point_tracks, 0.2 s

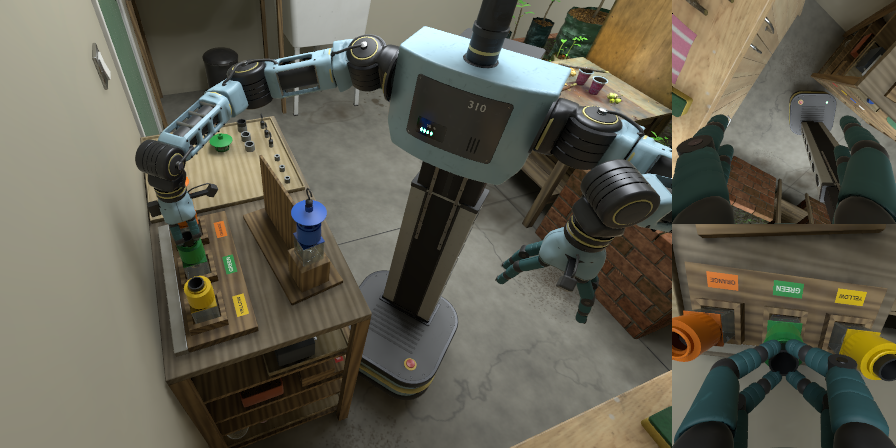R -345 27 926, -5 68 74, 48 66 -57, 4, tips 18 -10 130, 19 10 130, -19 10 130, -19 -10 130. L 352 110 679, -5 67 74, -84 -43 33, 112, tips 19 66 131, 19 -66 131, -19 -66 131, -19 66 131. Base. Camera 1708, 5 -67 -74
0: (172.9, 197.3, 0.838)
1: (184.2, 231.3, 0.933)
2: (186.9, 238.4, 0.919)
3: (0.018, -0.010, 0.130)
4: (0.019, 0.010, 0.130)
5: (-0.019, 0.010, 0.130)
6: (-0.019, -0.010, 0.130)
10: (578.2, 242.7, 0.591)
11: (504.7, 269.7, 0.701)
12: (583.6, 307.1, 0.657)
13: (0.019, 0.066, 0.131)
14: (0.019, -0.066, 0.131)
15: (-0.019, -0.066, 0.131)
16: (-0.019, 0.066, 0.131)
base: (0.000, 0.000, 0.000)

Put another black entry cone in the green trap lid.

0: (173.6, 199.4, 0.843)
1: (184.9, 233.7, 0.937)
2: (187.2, 239.5, 0.926)
3: (0.017, -0.003, 0.127)
4: (0.022, -0.003, 0.124)
5: (-0.016, -0.001, 0.125)
6: (-0.016, 0.003, 0.124)
10: (578.2, 242.6, 0.591)
11: (504.8, 269.7, 0.701)
12: (583.6, 307.1, 0.657)
